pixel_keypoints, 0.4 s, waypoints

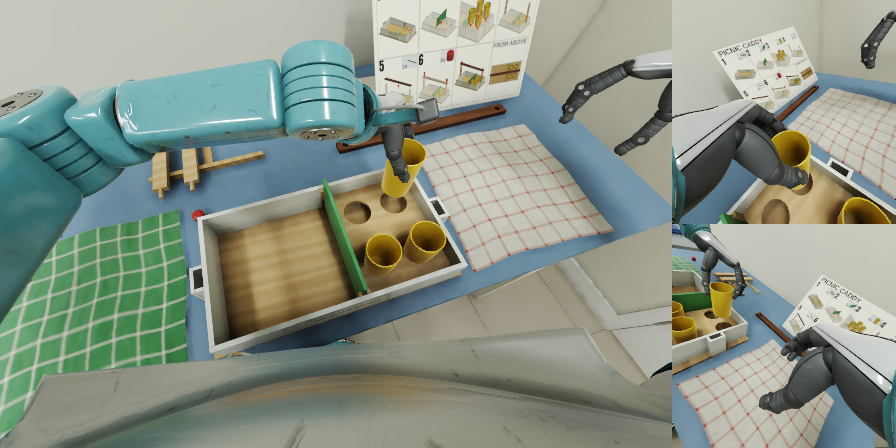R 397 -144 402, -27 64 72, -63 -68 37, 70, tips 15 4 124, 21 89 125, 4 90 125. L 111 -112 424, 49 50 72, -18 86 -47, 50, tips 15 -5 125, 21 -69 126, 4 -70 125. Base. Camera 489, 0 -47 -88

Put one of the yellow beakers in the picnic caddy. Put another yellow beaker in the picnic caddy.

R853225499789385497728334502t500500500i500500500m500499500 L539343610563441599566404577t501490500i499508498m500502499 B500500500
